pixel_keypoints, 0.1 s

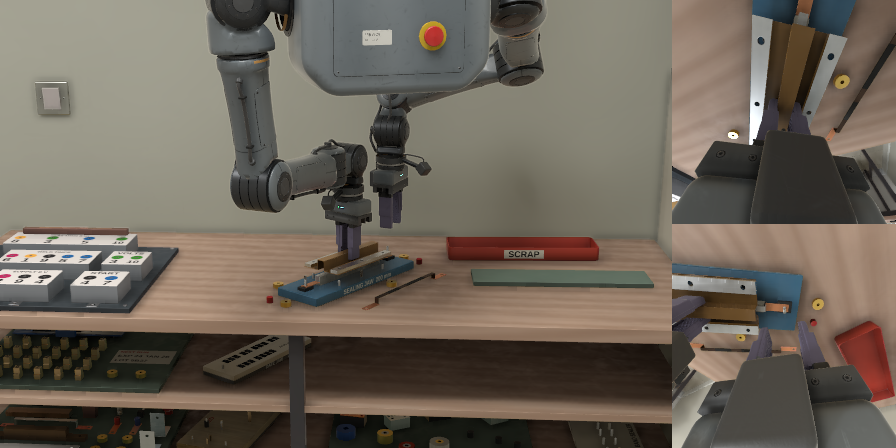R 125 -9 2264, 1 96 27, 44 -24 87, 40. L 28 62 2179, 1 96 26, 76 16 -63, 19. Base. Camera 713, -1 -96 -27

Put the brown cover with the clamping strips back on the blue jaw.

R553417500 L511467501514547504508544499 B500500500
